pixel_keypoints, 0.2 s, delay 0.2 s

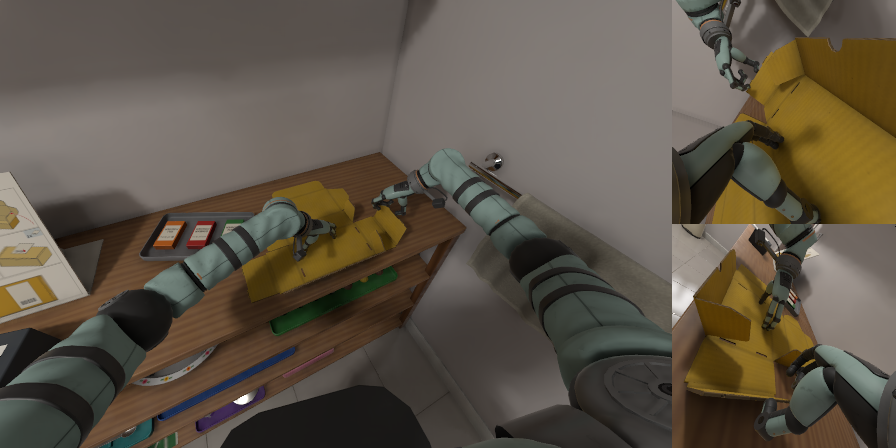R 152 -36 719, -9 63 77, -98 -17 3, 26, tips 19 13 90, 13 66 91, 5 37 62. L -48 54 696, -9 56 82, -82 43 -39, 81, tips 13 9 102, 18 -89 104, 3 -90 105. Base. Head -13 43. Camera 1421, 2 -68 -73

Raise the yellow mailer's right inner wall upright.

R549442487544488492532487485t498503500i500500500m500500500 L484493512468540513495519507t503496500i500500500m501501501 B500500500
